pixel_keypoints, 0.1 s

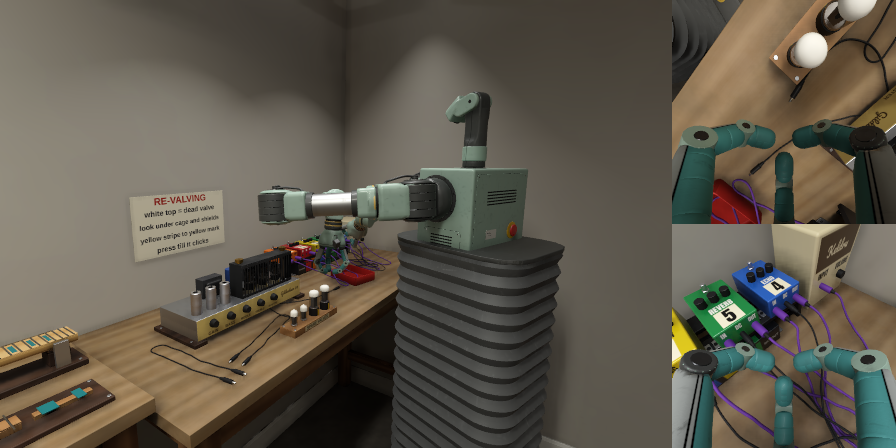R 70 61 1667, -22 38 90, 88 47 2, 20, tips 0 -18 132, 16 9 132, -15 9 133. L -22 166 1208, -8 99 9, -77 0 -64, 19, tips 0 18 132, 15 -9 132, -15 -9 132. Base. Camera 482, 1 -98 -17

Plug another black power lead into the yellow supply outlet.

R521504500i499500500m500500500 L494518499487572493496569504t500500500i500500500m500500500 B500500500
